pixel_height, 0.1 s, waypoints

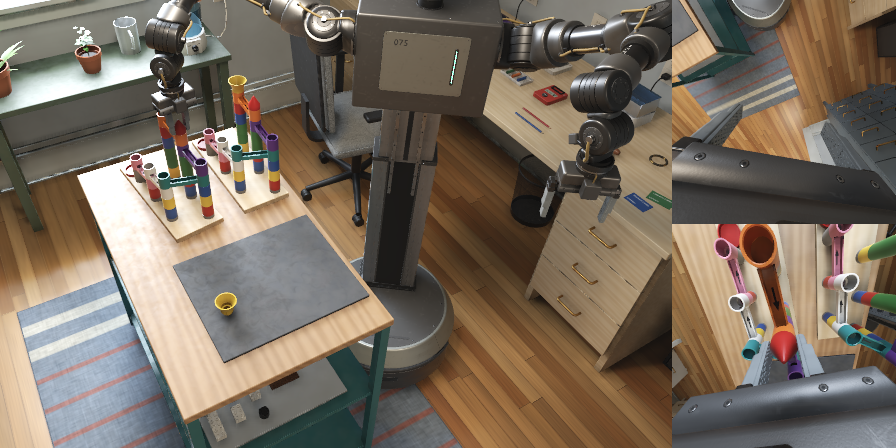R -418 1081 1449, 1 100 -1, 79 0 61, 34. L 528 892 933, 0 100 -1, 99 0 -11, 110. Base. Camera 1368, 2 71 70, 100 -3 0

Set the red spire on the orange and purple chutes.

R178127285501501500466 L571212477500500500500 B500500500
